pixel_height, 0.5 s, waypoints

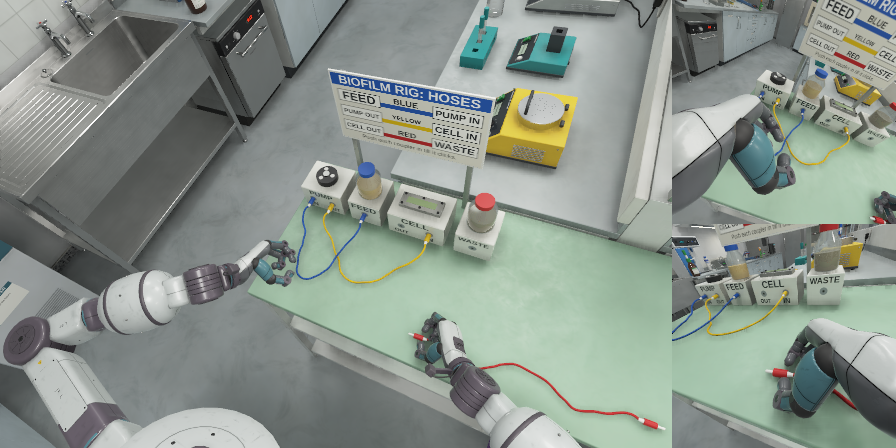R 30 1151 332, -58 77 26, 40 0 91, 12, tips 24 35 133, 26 81 135, 9 54 93. L -297 986 494, 75 66 -9, 0 -14 -99, 12, tips 24 -35 133, 26 -81 135, 9 -54 93. Base. Camera 1153, -15 83 53, 98 18 0

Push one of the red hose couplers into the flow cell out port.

R421337000500500500498t500502500i500497500m500500499 L293267166500500500501t500500500i500500500m500500500 B500500500
